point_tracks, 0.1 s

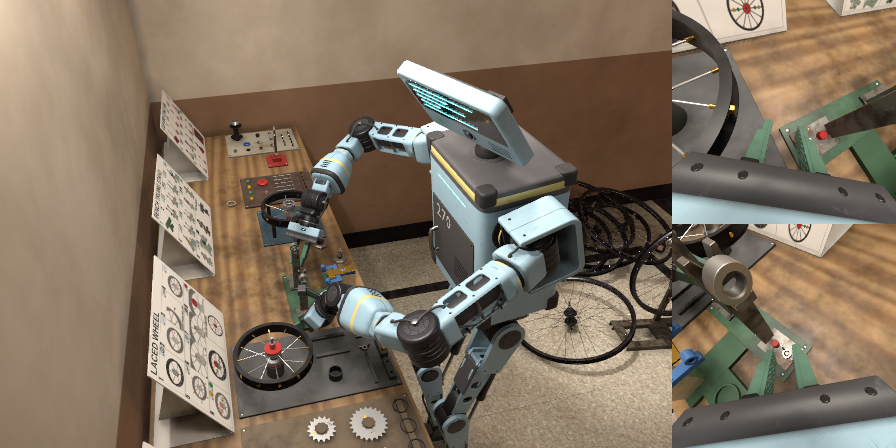R -128 123 1741, -28 96 -7, -90 -24 35, 24. L -106 285 1556, -59 45 67, 41 -54 73, 33. Base. Camera 1166, -1 -82 -58
0: (306.2, 225.6, 1.749)
1: (301.6, 262.8, 1.733)
2: (289.7, 259.2, 1.748)
10: (322.5, 307.0, 1.476)
11: (302.7, 315.2, 1.576)
12: (294.3, 327.5, 1.537)
base: (0.000, 0.000, 0.000)

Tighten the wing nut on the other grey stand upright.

0: (305.8, 225.6, 1.749)
1: (301.3, 262.9, 1.733)
2: (289.4, 259.3, 1.749)
10: (320.0, 303.2, 1.490)
11: (300.3, 311.7, 1.589)
12: (292.0, 323.8, 1.550)
